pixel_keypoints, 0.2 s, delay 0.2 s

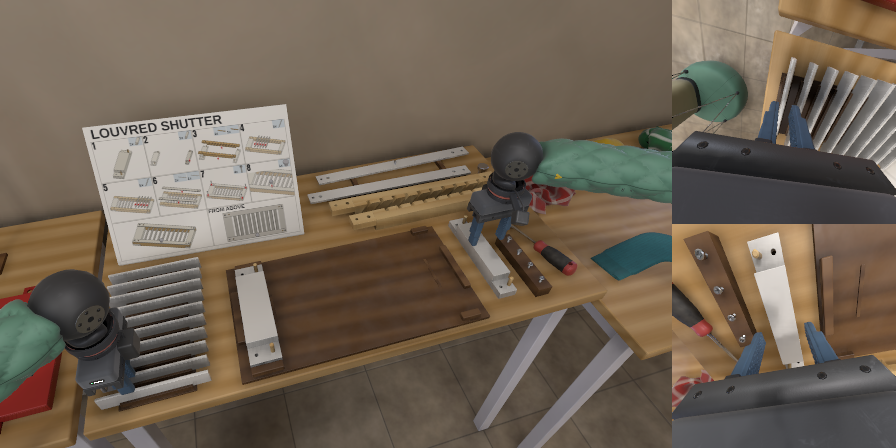R 328 26 924, -1 72 70, -96 19 -21, 56. L -337 251 686, 0 71 70, -28 -67 69, 16. Base. Camera 736, 1 -72 -70

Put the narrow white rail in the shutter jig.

R663458507 L262672499 B500500500
